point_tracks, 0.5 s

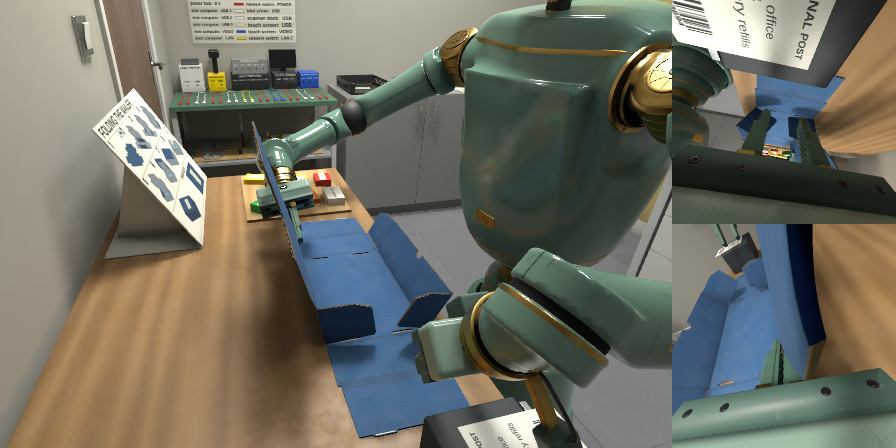R -79 25 808, 27 82 -50, -96 24 -12, 3. L 120 153 460, -13 44 89, -98 9 -19, 36. Base. Camera 1258, 1 -88 -47
0: (282.1, 188.4, 0.868)
1: (300.3, 234.5, 0.809)
2: (289.1, 237.4, 0.806)
10: (492.9, 339.0, 0.354)
11: (418.5, 363.3, 0.455)
12: (464.9, 355.8, 0.466)
base: (0.000, 0.000, 0.000)

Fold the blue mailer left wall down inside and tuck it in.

0: (280.7, 189.9, 0.869)
1: (298.7, 236.2, 0.810)
2: (288.8, 238.9, 0.808)
10: (506.3, 350.8, 0.337)
11: (426.4, 373.4, 0.438)
12: (474.5, 365.3, 0.449)
